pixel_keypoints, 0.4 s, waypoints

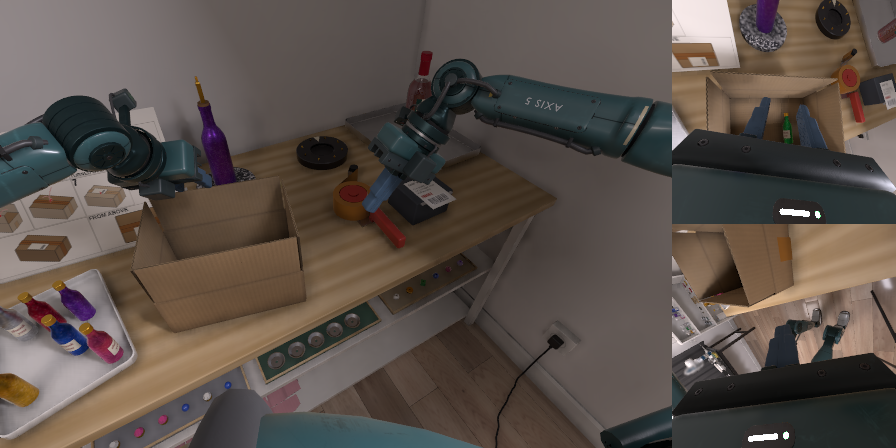R 59 -34 541, -53 74 42, 77 21 61, 0. L -244 -70 555, 9 12 99, 99 -12 -7, 38. Base. Head -15 44. Camera 1337, 0 -72 -69

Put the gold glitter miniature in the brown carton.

R580376500530465500538470500 L215529351296494388258504376 B500500500
